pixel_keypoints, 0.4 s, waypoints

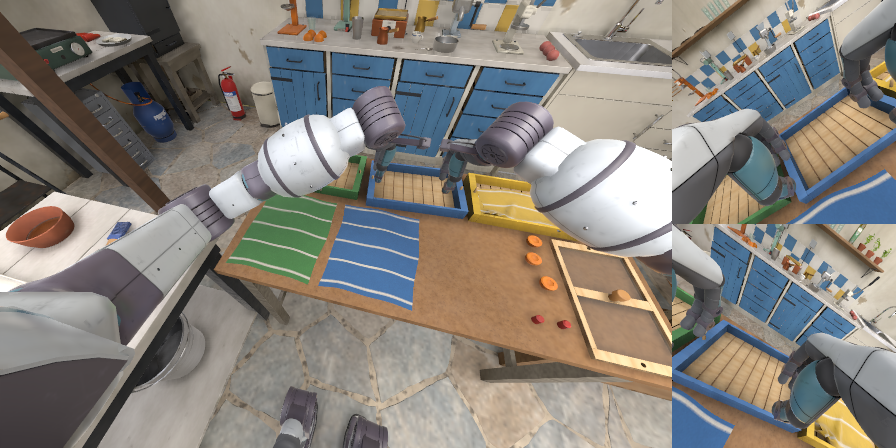R 318 -122 643, 0 58 82, 26 -79 56, 30, tips 21 33 154, 30 83 155, 5 83 154. L 133 -158 672, 0 59 81, -26 78 -56, 30, tips 21 -33 153, 30 -83 155, 6 -83 155. Base. Head 15 55. Camera 596, 0 -58 -81

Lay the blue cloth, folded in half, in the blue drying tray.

R629381500609446496609425504t500500500m500500500 L550366500542430496544411504t500501500m500500500 B502526500
